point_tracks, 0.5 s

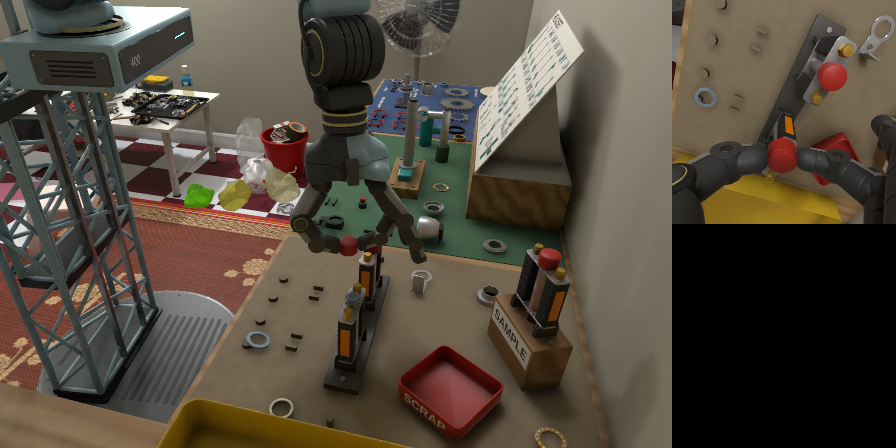R 20 36 744, 4 91 41, 99 -9 9, 22, tips 0 -25 157, 30 95 177, 0 20 160, -30 96 176. Base. Camera 1359, 0 -84 -54
0: (345.7, 169.4, 0.695)
1: (334.3, 248.5, 0.742)
2: (362.7, 245.8, 0.746)
3: (0.000, -0.025, 0.157)
4: (0.030, 0.095, 0.177)
5: (0.000, 0.020, 0.160)
6: (-0.030, 0.096, 0.176)
base: (0.000, 0.000, 0.000)

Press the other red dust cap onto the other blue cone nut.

0: (351.5, 208.4, 0.644)
1: (342.4, 290.4, 0.691)
2: (362.6, 290.9, 0.689)
3: (0.000, -0.021, 0.155)
5: (0.000, 0.013, 0.157)
6: (-0.030, 0.095, 0.176)
